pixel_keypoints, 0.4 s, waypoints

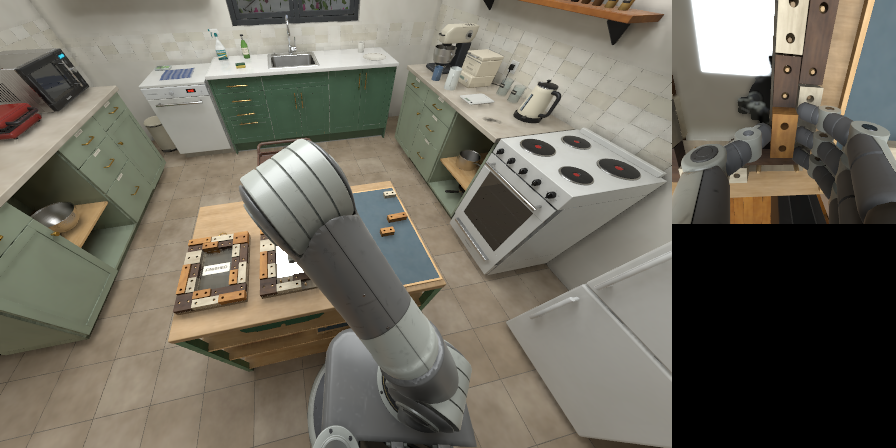R -99 138 858, 10 60 79, 97 -24 7, 25, tips 0 -26 176, 30 23 178, 0 22 178, -30 21 178. Base. Camera 814, 0 -63 -78

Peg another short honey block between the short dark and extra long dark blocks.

R467523488466552489481546490t500491500i500509500m500509500r500510500 B500500500
